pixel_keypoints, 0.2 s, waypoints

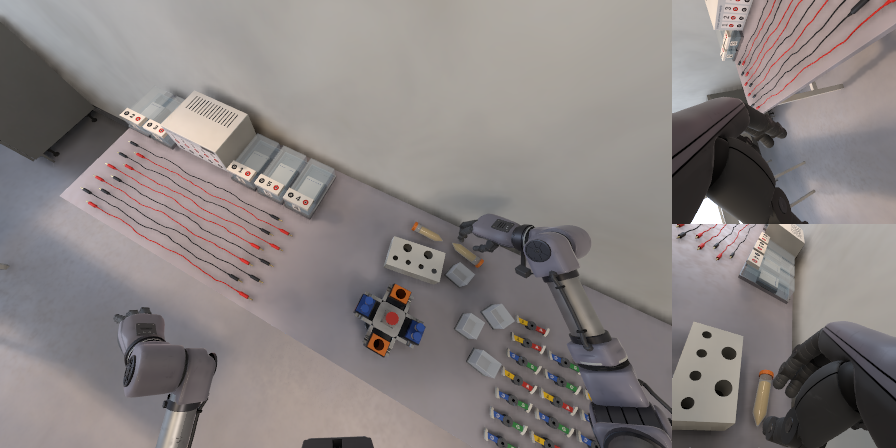R 383 53 747, -2 37 93, -71 -66 24, 28, tips 15 26 125, 22 68 125, 5 69 126, -11 40 66, -27 38 59. L -449 276 595, -68 57 46, 24 77 -59, 96, tips 15 12 123, 26 -105 124, 5 -106 125, -16 -106 122, -40 -102 103. Base. Camera 917, 0 -36 -93

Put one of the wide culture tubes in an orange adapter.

R643496536630531526616506536t500492500i501508500m500508500r500500500l500500500 L322648499 B500500500
